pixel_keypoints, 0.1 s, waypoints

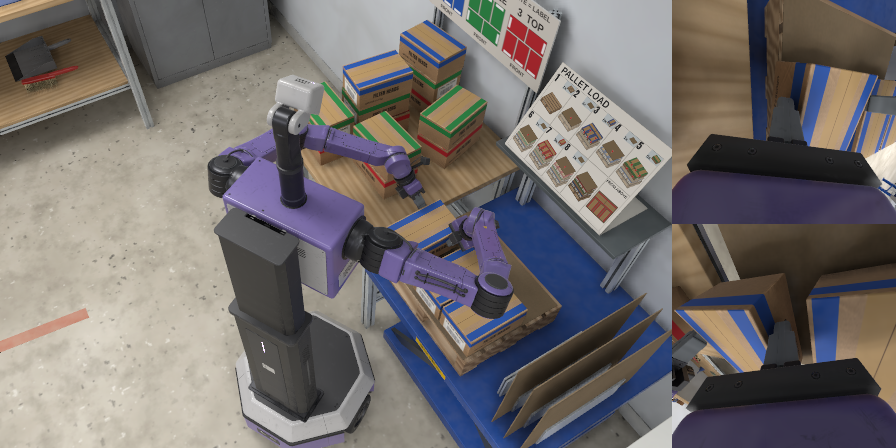R 371 57 1982, -22 29 93, 43 89 -18, 0. L 288 -57 2067, 48 70 54, 32 43 -84, 0. Base. Camera 1705, -2 -60 -80

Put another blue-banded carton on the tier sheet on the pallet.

R629507499611515499615527499 L570436497588478494583472498 B500500500
